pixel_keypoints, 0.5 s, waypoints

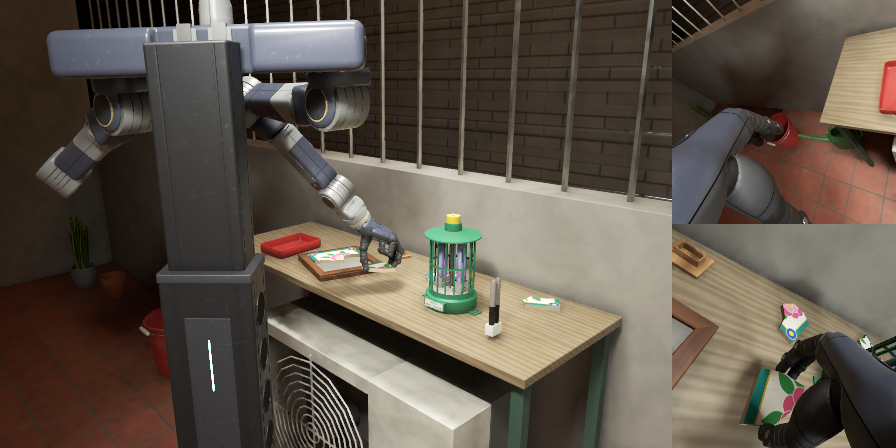R 115 105 1476, 4 96 27, 95 -12 29, 55, tips 15 9 124, 24 79 125, 6 81 125, -10 43 56, -22 42 51. L -438 -184 1579, 3 96 27, -8 27 -96, 96, tips 15 12 123, 21 -106 124, 4 -106 125, -13 -107 122, -28 -104 102. Base. Camera 568, -3 -96 -27

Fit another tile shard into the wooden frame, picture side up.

R535490516528560508542549523t501516499i499492499m500493499r500500500l500500500 L338335500336405500350396500 B500500500
